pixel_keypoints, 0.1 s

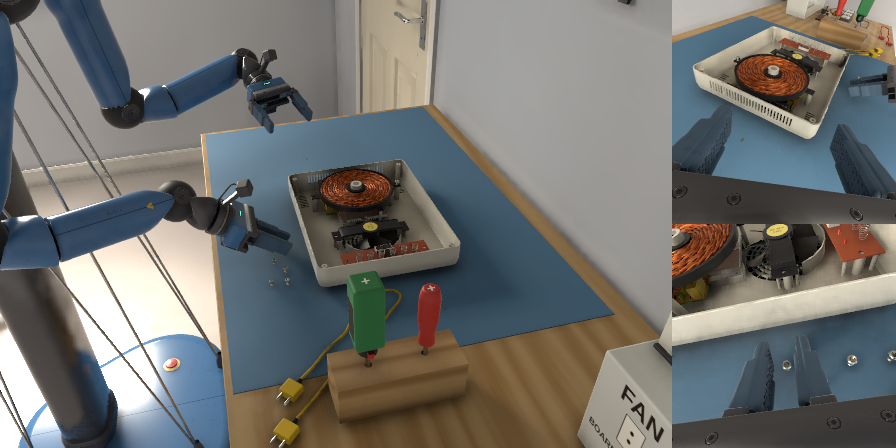R -104 37 1114, 82 35 45, 21 56 -81, 23. L -110 -244 1320, 55 71 -44, -82 35 -45, 94. Base. Camera 690, -3 -82 -57

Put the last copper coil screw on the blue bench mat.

R391481489 L427297500 B500500500
